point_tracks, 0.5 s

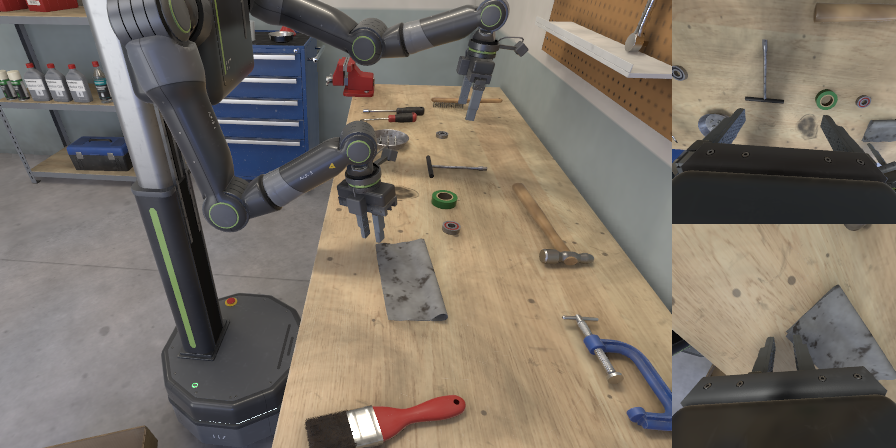R 77 20 869, 18 80 57, 79 23 -57, 26. L 325 -291 1021, -9 81 58, -10 57 -82, 110. Camera 543, 0 -82 -57
0: (363.8, 183.8, 0.801)
1: (362.6, 229.9, 0.882)
2: (380.7, 235.2, 0.856)
10: (479.8, 55.1, 0.952)
11: (470.1, 115.0, 0.968)
12: (461.9, 97.4, 1.074)

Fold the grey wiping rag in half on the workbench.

0: (373.1, 179.5, 0.781)
1: (373.4, 224.3, 0.868)
2: (390.5, 231.3, 0.839)
10: (480.0, 55.2, 0.951)
11: (470.3, 115.1, 0.967)
12: (462.1, 97.5, 1.073)
